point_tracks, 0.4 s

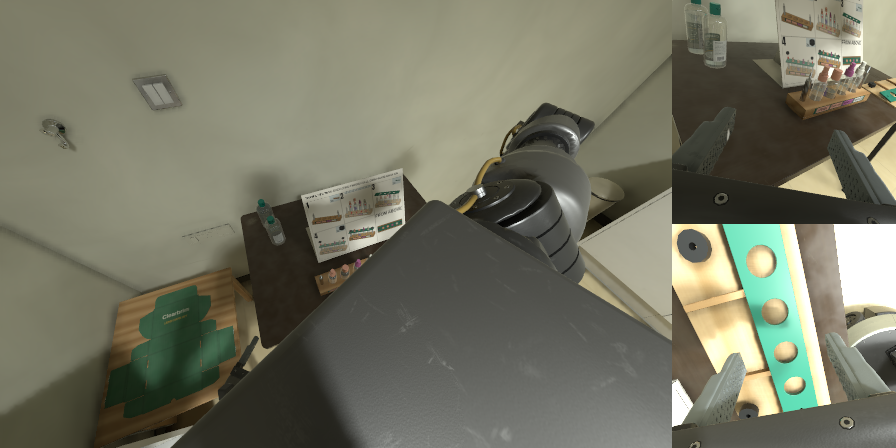R 414 108 884, 0 59 81, 33 77 -55, 72. L -188 347 633, 29 -63 72, 95 24 -18, 83. Base. Head -44 54. Camera 864, 0 -58 -81
0: (453.2, 233.8, 0.787)
1: (433.4, 241.1, 0.909)
2: (447.1, 260.4, 0.858)
10: (243.8, 396.2, 0.546)
11: (285.3, 352.0, 0.624)
12: (252.4, 339.7, 0.642)
base: (0.000, 0.000, 0.000)
head: (-0.771, 0.950)

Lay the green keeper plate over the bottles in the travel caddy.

0: (447.0, 238.7, 0.818)
1: (429.5, 246.0, 0.938)
2: (441.2, 263.0, 0.892)
head: (-0.768, 0.949)
